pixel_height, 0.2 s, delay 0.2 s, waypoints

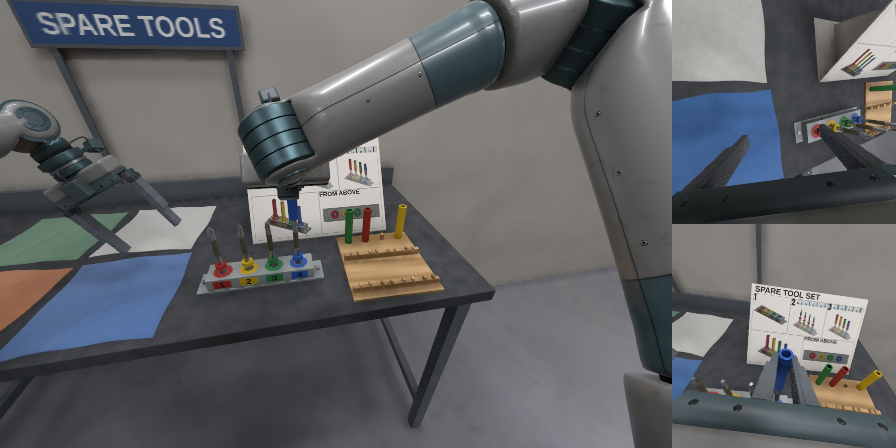R -95 208 492, -14 53 84, 99 0 16, 21. L -427 319 472, 42 91 8, 88 -42 19, 128. Base. Head -11 32. Camera 449, 0 53 85, 100 0 0

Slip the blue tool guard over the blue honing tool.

R290190229500500500479 L148233130500499501500 B500500500 E496499
